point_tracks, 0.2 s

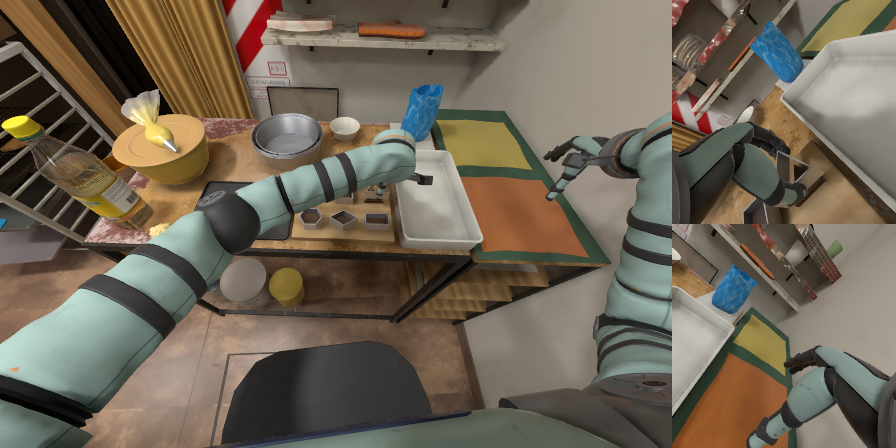R 420 -95 436, 5 42 91, 37 -85 37, 81, tips 13 -10 103, 18 89 104, 3 90 105. L 111 -98 588, -2 56 83, -4 83 -56, 40, tips 12 -13 105, 18 -65 105, 3 -66 105. Base. Camera 497, 1 -56 -83
0: (618.1, 123.4, 0.328)
1: (550.5, 194.9, 0.417)
2: (550.8, 155.0, 0.455)
3: (0.013, -0.010, 0.103)
4: (0.018, 0.089, 0.104)
5: (0.003, 0.090, 0.105)
10: (386.8, 147.6, 0.488)
11: (378.1, 194.5, 0.571)
12: (376.5, 177.6, 0.605)
13: (0.012, -0.013, 0.105)
14: (0.018, -0.065, 0.105)
15: (0.003, -0.066, 0.105)
base: (0.000, 0.000, 0.000)

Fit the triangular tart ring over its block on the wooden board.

0: (617.6, 123.3, 0.328)
1: (550.2, 194.8, 0.418)
2: (550.5, 155.0, 0.455)
10: (386.5, 147.6, 0.488)
11: (377.6, 192.3, 0.575)
12: (376.5, 179.7, 0.600)
13: (0.012, -0.025, 0.103)
14: (0.017, -0.058, 0.104)
15: (0.004, -0.061, 0.104)
